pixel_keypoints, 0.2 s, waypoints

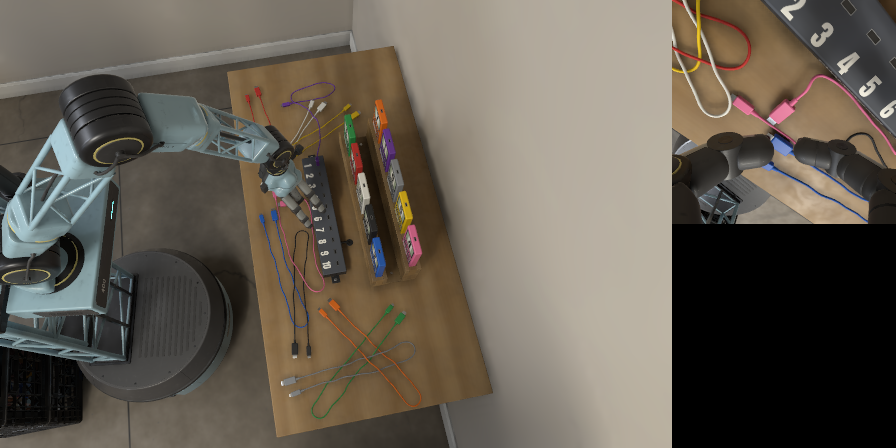R -156 -91 1460, 0 35 94, 77 60 -22, 15, tips 0 -20 157, 30 125 157, 0 18 160, -30 124 157. Base. Camera 1420, 0 -35 -94

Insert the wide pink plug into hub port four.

R447428505447445506454462502t500500500i500500500m500500500r500500500 B500500500
